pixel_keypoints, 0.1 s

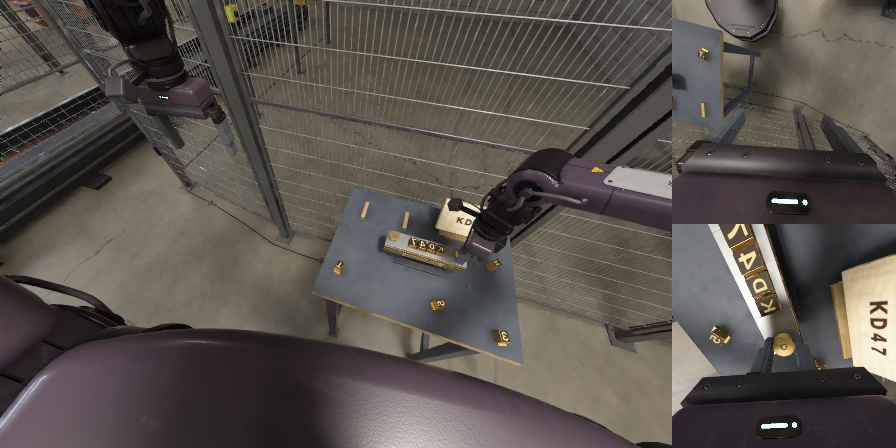R 339 82 599, 0 57 82, 56 -68 47, 29. L -270 -161 459, 0 57 82, -98 -16 11, 110. Base. Camera 622, 0 -57 -82

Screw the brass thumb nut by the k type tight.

R650507501622547516627541487 L332286500 B500500500
